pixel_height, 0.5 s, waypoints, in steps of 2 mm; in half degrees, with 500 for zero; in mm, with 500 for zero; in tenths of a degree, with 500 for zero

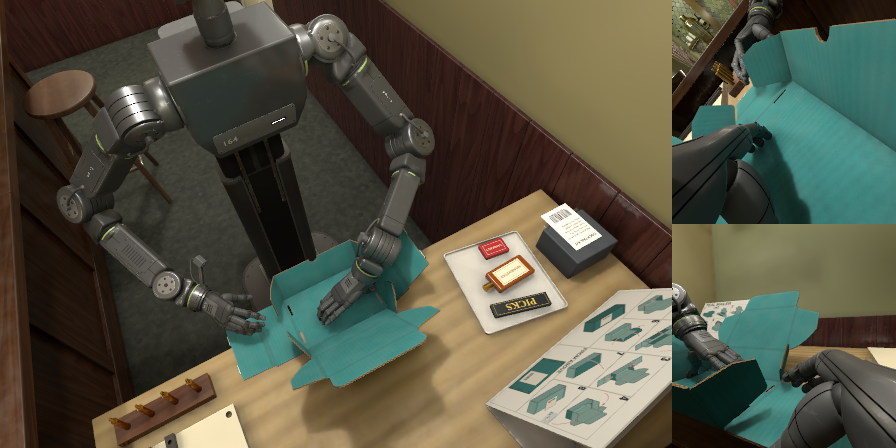R -289 931 440, 78 60 18, 48 -38 -79, 81, tips 13 -10 103, 18 85 105, 4 89 106, -11 90 102, -24 88 86. L -72 971 459, 3 100 -9, 90 1 44, 81, tips 13 31 89, 18 -110 90, 3 -111 90, -11 -111 88, -26 -105 69. Base. Camera 1818, -8 81 58, 99 10 0

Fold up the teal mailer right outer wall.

R243295428452512497500t500501501i500503500r500500500l501500500 L347304420502499499500t501497502i500500501m502512506r500500500l500500500 B500500500
